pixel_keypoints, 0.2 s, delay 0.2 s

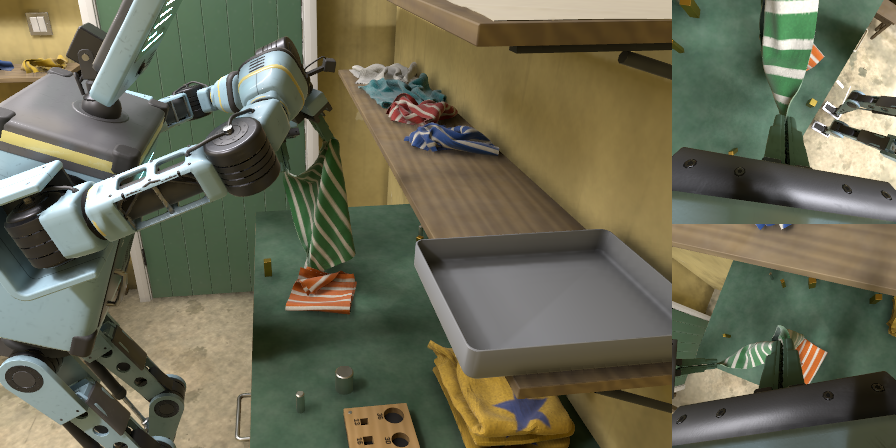R -23 -200 1202, 43 59 68, 59 39 -71, 2. L -135 -150 1424, 23 97 6, -89 23 -39, 2. Base. Camera 1600, 0 -88 -47

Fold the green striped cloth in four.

R457310469481371470484376474 L436341481445410485451408482 B500500500
